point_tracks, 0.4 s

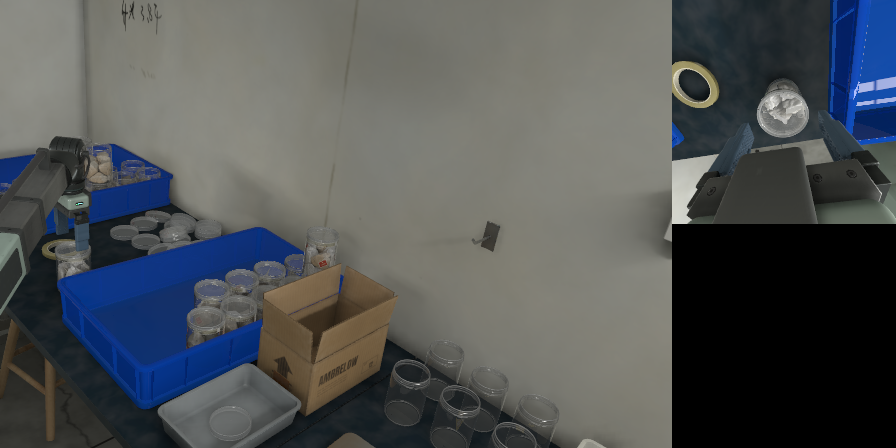R -645 32 1441, -14 90 41, 72 37 -58, 94. Camera 852, 14 -90 -41
0: (68.6, 190.6, 1.392)
1: (60.4, 227.2, 1.474)
2: (82.0, 245.3, 1.408)

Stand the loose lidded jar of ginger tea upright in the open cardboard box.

0: (69.9, 203.9, 1.408)
1: (61.7, 239.4, 1.490)
2: (83.1, 257.8, 1.424)
